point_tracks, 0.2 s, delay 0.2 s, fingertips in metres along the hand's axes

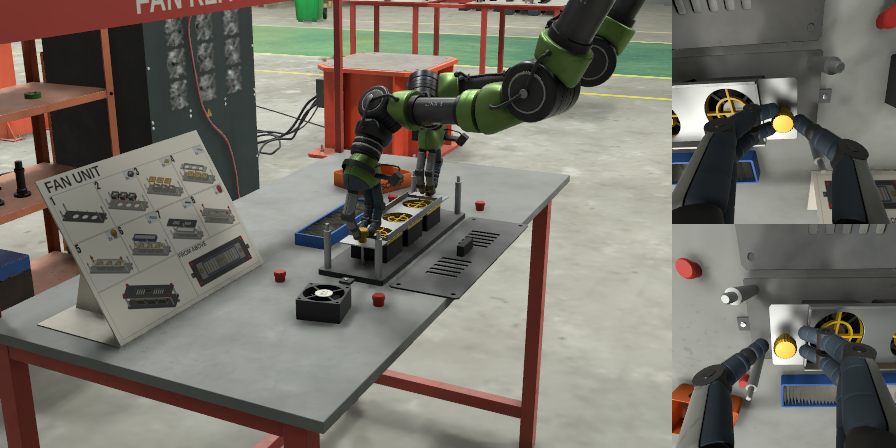R 216 -90 1992, 1 95 32, -39 30 -87, 33, tips 0 -26 146, 12 24 146, -12 24 146. L 52 11 1704, 1 94 33, -59 27 -76, 15, tips 0 18 145, 12 -14 146, -12 -15 145. Base. Camera 647, -1 -95 -32
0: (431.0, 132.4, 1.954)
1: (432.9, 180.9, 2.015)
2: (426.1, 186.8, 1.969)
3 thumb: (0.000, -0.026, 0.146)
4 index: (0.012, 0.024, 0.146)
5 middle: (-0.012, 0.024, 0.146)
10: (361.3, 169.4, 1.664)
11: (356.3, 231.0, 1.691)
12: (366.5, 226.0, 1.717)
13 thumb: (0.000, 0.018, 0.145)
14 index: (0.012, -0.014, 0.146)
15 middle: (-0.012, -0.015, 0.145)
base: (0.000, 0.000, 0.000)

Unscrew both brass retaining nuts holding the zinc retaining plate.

0: (430.7, 131.9, 1.953)
1: (440.6, 182.5, 1.997)
2: (418.5, 184.1, 1.987)
3 thumb: (0.000, -0.025, 0.146)
10: (362.3, 169.0, 1.663)
11: (364.4, 229.8, 1.694)
12: (360.6, 226.6, 1.712)
13 thumb: (0.000, -0.005, 0.134)
14 index: (0.012, 0.002, 0.139)
15 middle: (-0.012, -0.001, 0.140)
